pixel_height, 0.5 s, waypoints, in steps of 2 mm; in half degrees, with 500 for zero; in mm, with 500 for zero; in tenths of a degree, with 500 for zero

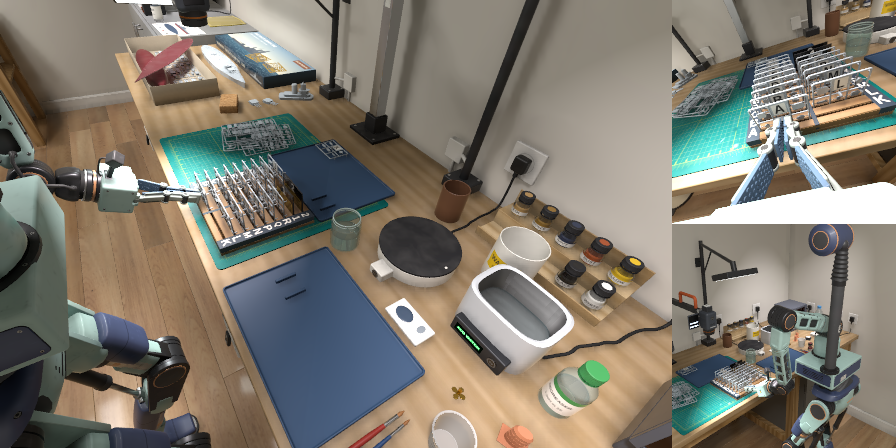R -316 510 625, 76 45 47, 52 1 -85, 3. Base. Camera 1338, 4 68 73, 100 -6 0

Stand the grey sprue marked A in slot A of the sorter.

R190195414499500501511 B500500500
